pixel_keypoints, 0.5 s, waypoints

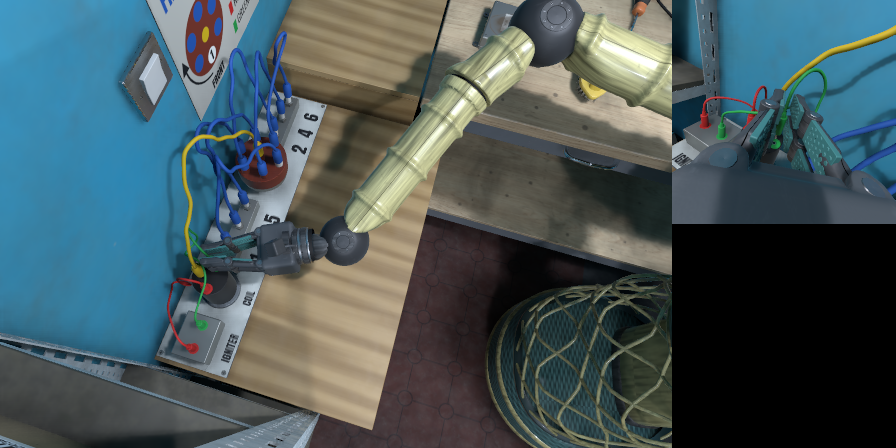R -214 59 813, -99 13 7, -10 -93 36, 11. Camera 953, 2 -36 -93

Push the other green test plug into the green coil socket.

R444535504378557506379541501
